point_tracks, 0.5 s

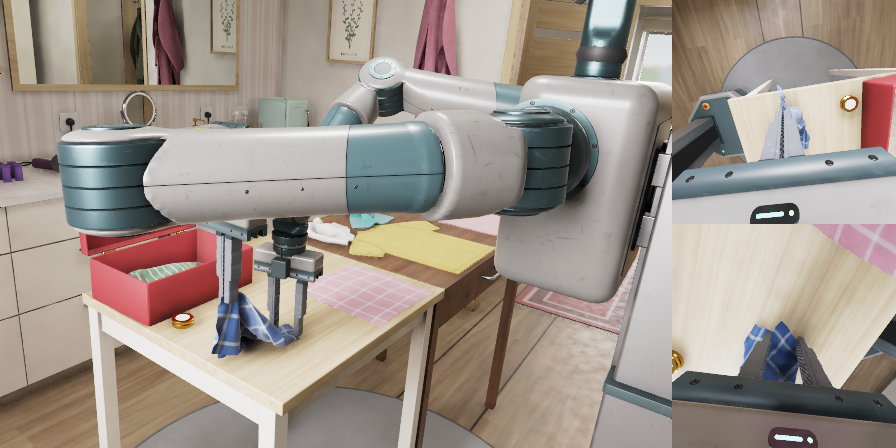R -101 208 1064, -7 95 29, 93 17 -32, 43. L -186 121 908, -7 95 30, -80 -24 55, 2. Base. Camera 534, 7 -95 -30
0: (287.3, 270.6, 1.028)
1: (271.2, 321.9, 1.074)
2: (299.0, 329.0, 1.053)
10: (228.7, 227.1, 0.873)
11: (223.3, 290.9, 0.915)
12: (232.1, 294.9, 0.902)
base: (0.000, 0.000, 0.000)

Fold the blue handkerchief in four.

0: (287.3, 272.0, 1.029)
1: (272.6, 323.6, 1.073)
2: (297.7, 329.9, 1.055)
10: (228.6, 227.2, 0.873)
11: (222.8, 290.8, 0.915)
12: (232.5, 295.1, 0.902)
